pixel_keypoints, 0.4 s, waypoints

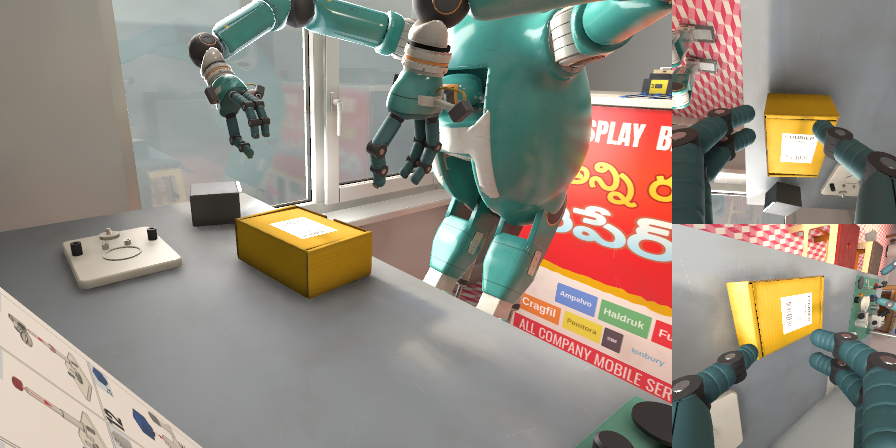R -162 -163 892, 47 85 -25, 47 -48 -74, 45, tips 0 -32 146, 12 31 146, -12 30 147. L 88 -73 664, -17 86 48, -76 20 -62, 50, tips 0 34 146, 12 -33 147, -12 -33 147. Base. Camera 344, 0 -95 -32

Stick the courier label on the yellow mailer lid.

R392304500411391503423358498t500500499i500500500m500501500 L585298490547427490581416494t500500500i500500500m500500500
